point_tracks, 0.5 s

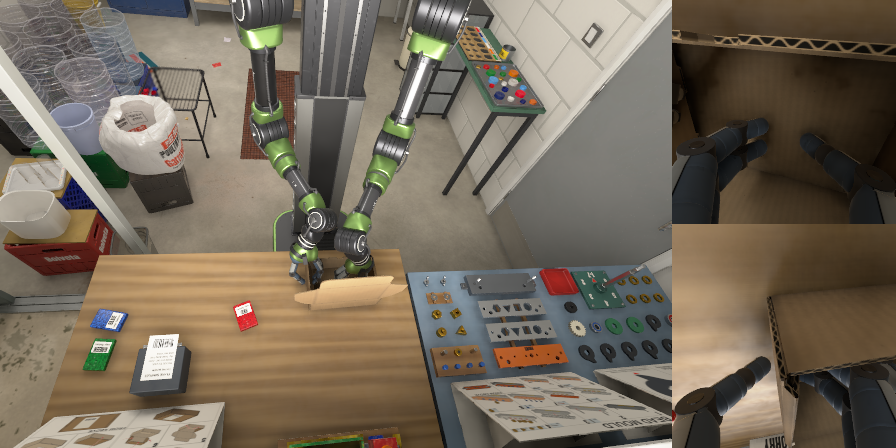R -92 187 1098, 9 84 54, 98 -17 10, 23, tips 0 -21 145, 12 20 146, -12 17 147. L 37 204 1115, -32 66 68, 93 10 34, 30, tips 0 24 145, 12 -23 147, -12 -23 147. Base. Camera 1853, 12 -55 -82
0: (302.7, 250.2, 1.033)
1: (301.5, 279.5, 1.096)
2: (314.0, 277.2, 1.100)
3: (0.000, -0.021, 0.145)
4: (0.012, 0.020, 0.146)
5: (-0.012, 0.017, 0.147)
10: (358.7, 262.3, 1.033)
11: (352.5, 282.7, 1.124)
12: (339.2, 282.2, 1.107)
13: (0.000, 0.024, 0.145)
14: (0.012, -0.023, 0.147)
15: (-0.012, -0.023, 0.147)
base: (0.000, 0.000, 0.000)

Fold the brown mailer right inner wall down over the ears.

0: (298.7, 251.5, 1.032)
1: (304.2, 279.7, 1.097)
2: (310.0, 278.4, 1.097)
3: (0.000, 0.009, 0.129)
4: (0.012, -0.005, 0.136)
5: (-0.012, -0.010, 0.134)
10: (358.8, 263.8, 1.044)
11: (354.4, 283.9, 1.137)
12: (336.8, 283.1, 1.114)
13: (0.000, 0.041, 0.148)
14: (0.012, -0.023, 0.146)
